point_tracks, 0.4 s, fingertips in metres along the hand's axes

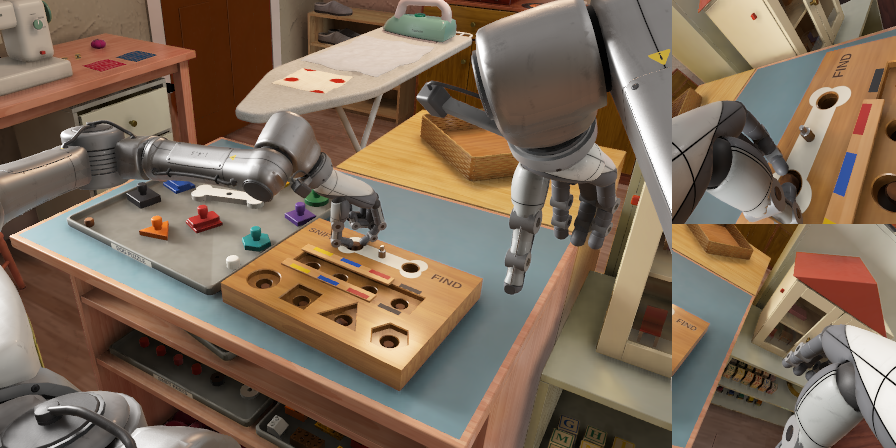R 200 27 594, -1 87 50, 71 -34 61, 104, tips 9 -10 133, 25 112 135, 7 113 135, -11 113 131. L 36 36 1069, 4 86 51, -97 16 -20, 3, tips 17 -37 122, 19 -63 123, 7 -47 74, -11 -45 65. Camera 611, 1 -87 -50
0: (564.1, 136.1, 0.534)
1: (505.5, 276.1, 0.556)
2: (569.7, 228.9, 0.632)
3 thumb: (0.009, -0.010, 0.133)
4 index: (0.025, 0.112, 0.135)
5 middle: (0.007, 0.113, 0.135)
6 ring: (-0.011, 0.113, 0.131)
10: (354.1, 182.4, 1.008)
11: (349.4, 244.4, 1.067)
12: (361.7, 242.3, 1.072)
13 thumb: (0.017, -0.037, 0.122)
14 index: (0.019, -0.063, 0.123)
15 middle: (0.007, -0.047, 0.074)
16 ring: (-0.011, -0.045, 0.065)

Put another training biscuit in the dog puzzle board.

0: (563.8, 136.1, 0.534)
1: (505.4, 276.1, 0.557)
2: (569.6, 228.9, 0.632)
10: (354.3, 180.3, 1.007)
11: (349.1, 242.6, 1.066)
12: (362.2, 240.4, 1.070)
13 thumb: (0.017, -0.036, 0.122)
14 index: (0.019, -0.064, 0.124)
16 ring: (-0.011, -0.044, 0.066)
